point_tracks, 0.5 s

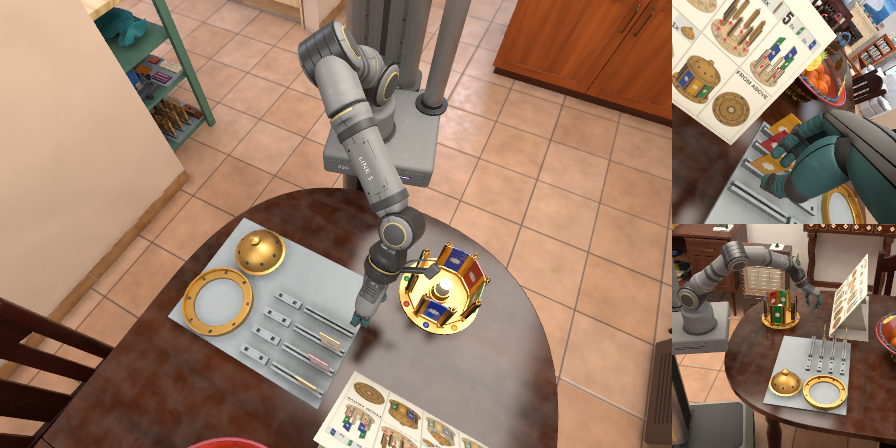R 66 177 730, 5 46 89, -59 73 -34, 18, tips 13 24 105, 18 54 106, 4 55 106. Base. Camera 918, -2 -49 -87
0: (370.2, 294.5, 0.623)
1: (373.3, 303.7, 0.737)
2: (362.6, 319.2, 0.724)
3: (0.013, 0.024, 0.105)
4: (0.018, 0.054, 0.106)
5: (0.004, 0.055, 0.106)
base: (0.000, 0.000, 0.000)

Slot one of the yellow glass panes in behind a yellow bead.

0: (328.4, 315.2, 0.656)
1: (333.4, 326.4, 0.766)
2: (324.3, 342.6, 0.747)
